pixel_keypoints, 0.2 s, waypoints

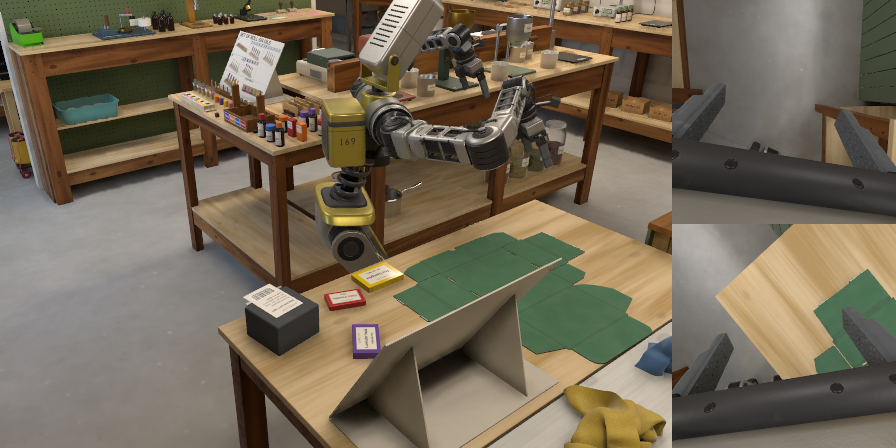R 559 -192 1725, 43 77 47, 16 45 -88, 110. L 481 -461 2144, 39 73 56, 40 41 -82, 110. Base. Camera 842, -1 -89 -46

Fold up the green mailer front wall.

R687341499689384499710408500 L628254500649306500627293500 B501500457
